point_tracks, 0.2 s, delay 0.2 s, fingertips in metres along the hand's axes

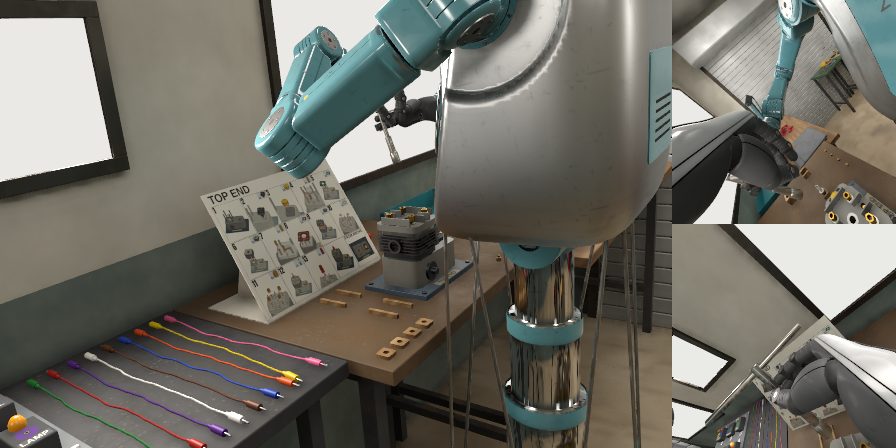R 105 -233 1291, -71 31 -63, -61 17 78, 4, tips 15 38 124, 21 56 124, 4 56 125. L 121 -219 1196, 37 82 44, -71 56 -43, 4, tips 16 -37 124, 24 -56 126, 6 -56 125. Base. Camera 498, -10 -96 -26
0: (415.8, 108.3, 1.366)
1: (385.6, 116.8, 1.282)
2: (378.5, 120.1, 1.300)
3 thumb: (0.015, 0.038, 0.124)
4 index: (0.021, 0.056, 0.124)
5 middle: (0.004, 0.056, 0.125)
10: (373.6, 62.5, 1.143)
11: (389.6, 119.8, 1.191)
12: (397.3, 114.3, 1.201)
13 thumb: (0.016, -0.037, 0.124)
14 index: (0.024, -0.056, 0.126)
15 middle: (0.006, -0.056, 0.125)
base: (0.000, 0.000, 0.000)

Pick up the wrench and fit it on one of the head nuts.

0: (416.8, 116.0, 1.372)
1: (386.2, 125.2, 1.289)
2: (380.2, 127.9, 1.304)
3 thumb: (0.016, 0.052, 0.118)
4 index: (0.020, 0.047, 0.120)
5 middle: (0.004, 0.050, 0.122)
10: (373.8, 62.2, 1.144)
11: (389.8, 119.6, 1.191)
12: (397.6, 114.1, 1.202)
14 index: (0.024, -0.056, 0.125)
15 middle: (0.006, -0.057, 0.126)
